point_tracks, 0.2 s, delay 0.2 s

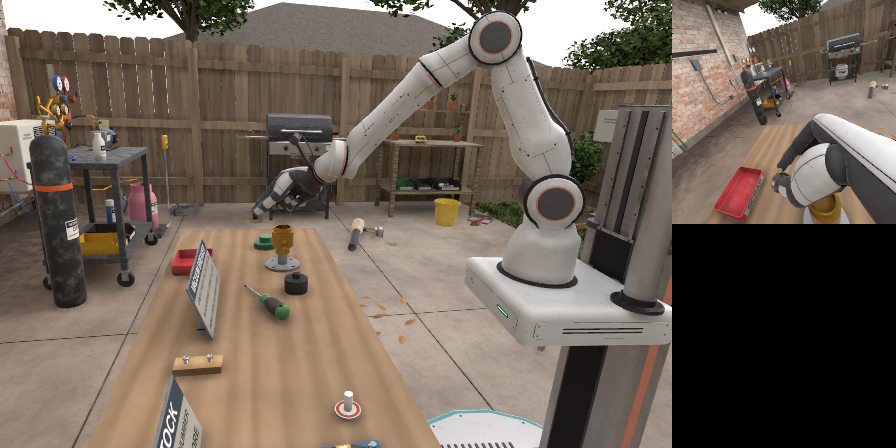R -215 -41 1148, -75 66 4, -20 -29 94, 0, tips 22 52 176, 22 82 178, 10 63 90, -14 60 81, -31 59 73. Camera 460, 4 -96 -28
0: (289.3, 179.3, 1.143)
1: (257.2, 209.2, 1.139)
2: (257.0, 207.4, 1.157)
3: (0.022, 0.052, 0.176)
4: (0.022, 0.082, 0.178)
5: (0.010, 0.063, 0.090)
6: (-0.014, 0.060, 0.081)
7: (-0.031, 0.059, 0.073)

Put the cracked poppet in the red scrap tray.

0: (255.5, 191.6, 1.145)
1: (223.6, 222.2, 1.136)
2: (223.6, 220.2, 1.155)
3: (0.024, 0.066, 0.172)
4: (0.025, 0.070, 0.174)
5: (0.010, 0.064, 0.089)
6: (-0.014, 0.061, 0.080)
7: (-0.030, 0.060, 0.072)
